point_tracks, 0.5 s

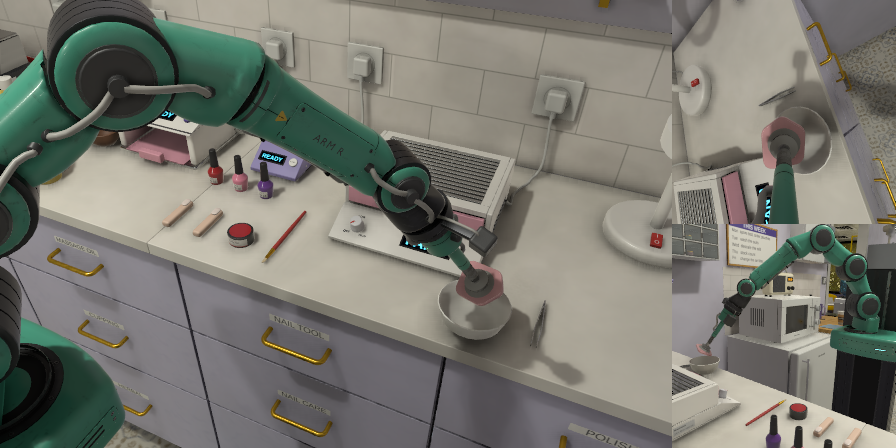R 209 88 829, 52 52 68, -54 82 -21, 0. Camera 672, 0 -78 -62
0: (446.1, 242.5, 0.748)
1: (481.8, 277.3, 0.831)
2: (475.1, 288.9, 0.827)

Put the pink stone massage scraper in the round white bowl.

0: (452.1, 258.0, 0.773)
1: (486.1, 290.3, 0.856)
2: (479.7, 301.6, 0.852)
